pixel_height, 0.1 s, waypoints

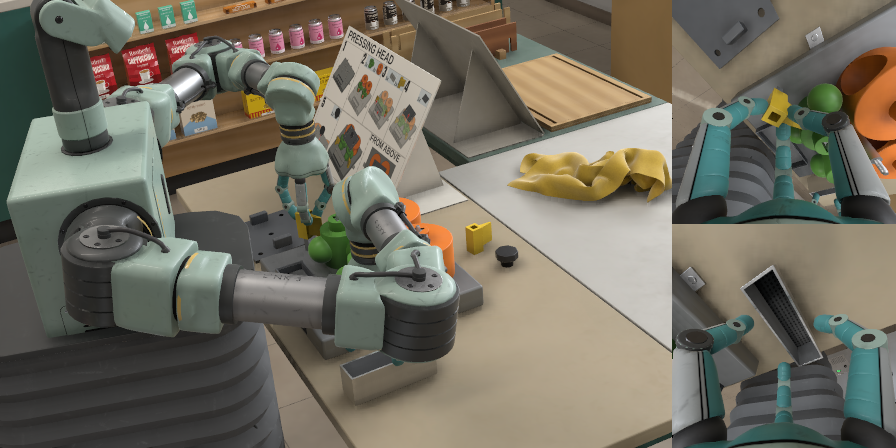R -33 877 1234, 0 100 0, -58 0 -82, 76, tips 0 -46 146, 40 23 146, -40 23 147. L -145 835 1575, -1 100 1, 91 1 41, 19, tips 0 12 146, 25 -15 147, -9 -6 145. Base. Camera 950, -6 48 88, 99 12 0

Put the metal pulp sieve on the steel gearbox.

R382343068500501500499t500501500i499500500m501499500 L308216112500500500486t500495498i493503498m515510490 B500500499
